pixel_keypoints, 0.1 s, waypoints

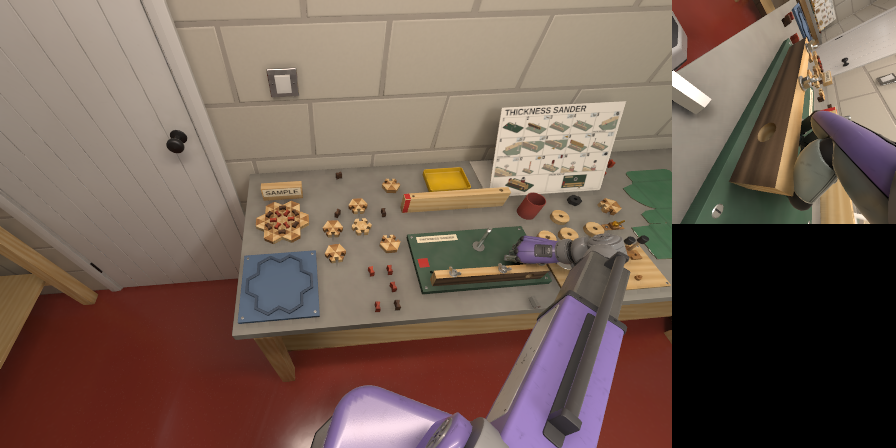R 544 108 939, 7 22 97, -99 -13 11, 0, tips 17 37 104, 20 56 103, 7 33 73, -8 29 66, -17 31 59. Base. Camera 831, 0 -61 -80

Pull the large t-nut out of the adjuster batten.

R699544501681552501674551501t501504497i500497498m500500500r499500498l501500501 B500500500
